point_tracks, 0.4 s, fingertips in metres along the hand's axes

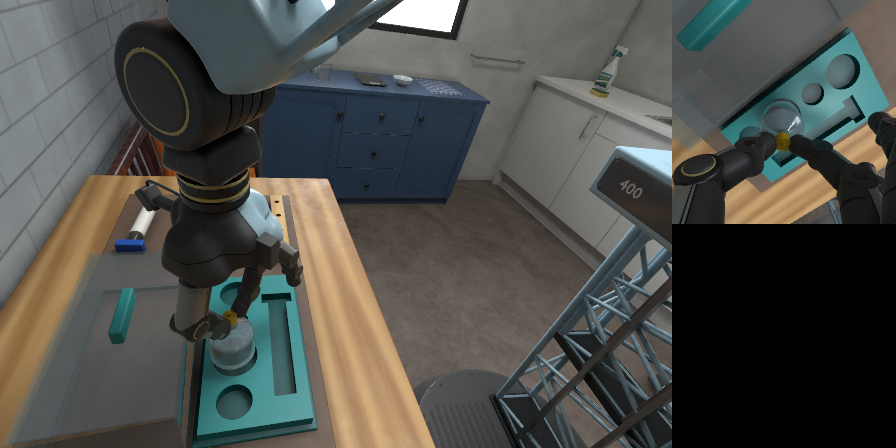R -129 108 427, -12 77 63, 47 -52 72, 10, tips 0 -19 175, 30 94 176, 0 14 177, -30 94 176. Camera 486, 14 -80 -59
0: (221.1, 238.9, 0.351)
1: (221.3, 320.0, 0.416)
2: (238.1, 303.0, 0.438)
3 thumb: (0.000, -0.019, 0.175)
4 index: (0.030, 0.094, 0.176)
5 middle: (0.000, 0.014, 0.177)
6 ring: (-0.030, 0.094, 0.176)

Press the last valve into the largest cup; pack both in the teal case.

0: (229.7, 245.9, 0.362)
1: (228.8, 321.4, 0.429)
2: (239.6, 310.2, 0.444)
3 thumb: (0.000, -0.003, 0.168)
5 middle: (0.000, -0.012, 0.164)
